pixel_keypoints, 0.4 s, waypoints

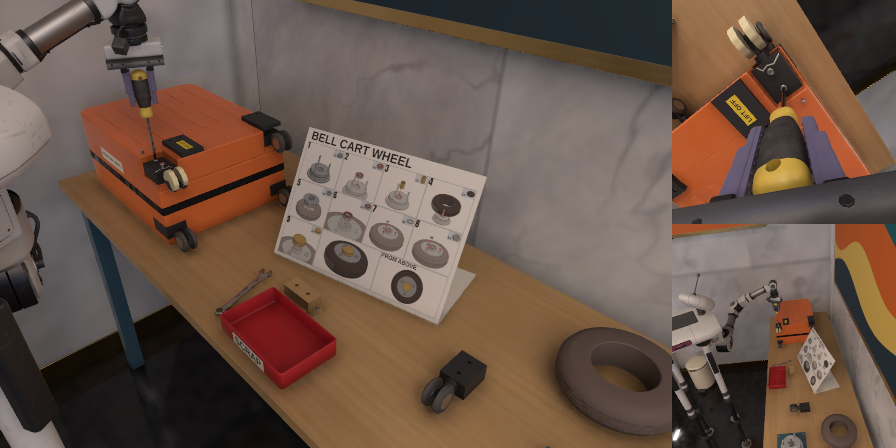R -412 -268 1147, 0 84 54, -95 17 -27, 33. Base. Camera 745, 0 -84 -55

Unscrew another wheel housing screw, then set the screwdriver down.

R296232502311314503304318502 B500500499
